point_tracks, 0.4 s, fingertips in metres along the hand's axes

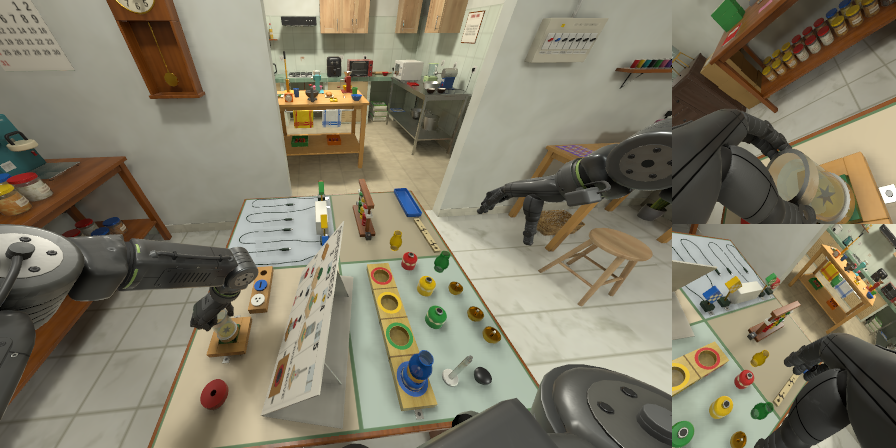R 326 -1 435, 0 76 64, -35 -60 72, 81, tips 13 -10 103, 18 89 104, 3 90 105, -11 90 102, -24 88 86. L -309 246 585, -1 75 66, 90 -28 32, 48, tips 12 -8 105, 20 -68 105, 6 -69 105, -8 -34 55, -18 -33 50. Base. Camera 685, 0 -76 -65
0: (539.2, 164.7, 0.357)
1: (528.0, 239.3, 0.399)
2: (481.7, 207.9, 0.471)
3 thumb: (0.013, -0.010, 0.103)
4 index: (0.018, 0.089, 0.104)
5 middle: (0.003, 0.090, 0.105)
6 ring: (-0.011, 0.090, 0.102)
7 little: (-0.024, 0.088, 0.086)
10: (198.4, 292.2, 0.505)
11: (230.2, 311.9, 0.596)
12: (202.3, 322.6, 0.574)
13 thumb: (0.012, -0.008, 0.105)
14 index: (0.020, -0.068, 0.105)
15 middle: (0.006, -0.069, 0.105)
16 ring: (-0.008, -0.034, 0.055)
17 little: (-0.018, -0.033, 0.050)
base: (0.000, 0.000, 0.000)

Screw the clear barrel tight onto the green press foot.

0: (539.2, 164.7, 0.357)
1: (527.9, 239.3, 0.398)
2: (481.7, 207.9, 0.471)
10: (198.3, 291.5, 0.505)
11: (226.4, 312.4, 0.594)
12: (206.1, 321.2, 0.576)
13 thumb: (0.013, -0.020, 0.104)
14 index: (0.020, -0.061, 0.105)
15 middle: (0.005, -0.061, 0.104)
16 ring: (-0.008, -0.034, 0.054)
17 little: (-0.017, -0.033, 0.049)
